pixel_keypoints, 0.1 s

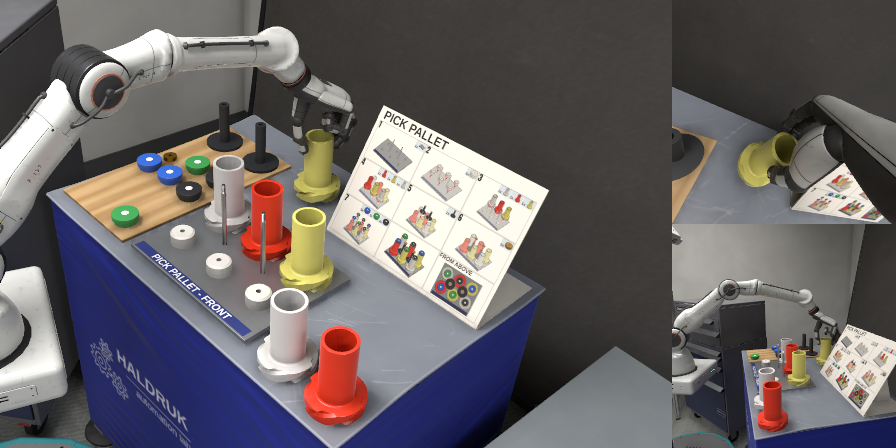R -37 -186 1805, -6 81 59, 85 -27 46, 56, tips 21 26 176, 34 103 178, 9 103 178, -14 58 83, -30 57 75. Base. Camera 1053, 6 -81 -59

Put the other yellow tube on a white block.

R486284486472361488495352484t502534492i498483496m500483495r499501498l500501498
